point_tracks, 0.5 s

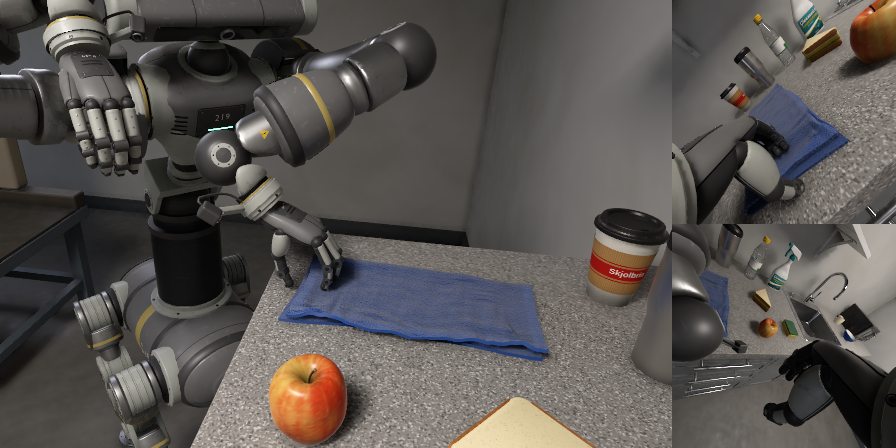R -245 -76 558, -4 90 44, 61 37 -70, 40, tips 13 13 104, 18 66 105, 3 66 105, -10 66 102, -23 68 92. L -40 79 681, 9 91 41, -97 -1 24, 40, tips 13 -13 104, 18 -65 105, 4 -66 105, -10 -66 102, -23 -68 92. Camera 1300, 4 -90 -44
0: (102.9, 45.5, 0.506)
1: (112.4, 149.7, 0.579)
2: (128.1, 164.2, 0.537)
3: (0.013, 0.013, 0.104)
4: (0.018, 0.066, 0.105)
5: (0.003, 0.066, 0.105)
6: (-0.010, 0.066, 0.102)
7: (-0.023, 0.068, 0.092)
10: (295.1, 199.8, 0.632)
11: (285.6, 279.0, 0.688)
12: (326.8, 280.6, 0.673)
13: (0.013, -0.013, 0.104)
14: (0.018, -0.065, 0.105)
15: (0.004, -0.066, 0.105)
16: (-0.010, -0.066, 0.102)
17: (-0.023, -0.068, 0.092)

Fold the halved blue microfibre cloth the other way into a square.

0: (103.1, 45.3, 0.506)
1: (112.6, 149.5, 0.579)
2: (128.4, 164.1, 0.537)
4: (0.018, 0.067, 0.105)
10: (295.3, 205.3, 0.635)
11: (285.7, 283.8, 0.691)
12: (326.9, 285.5, 0.676)
13: (0.013, -0.012, 0.104)
15: (0.003, -0.066, 0.105)
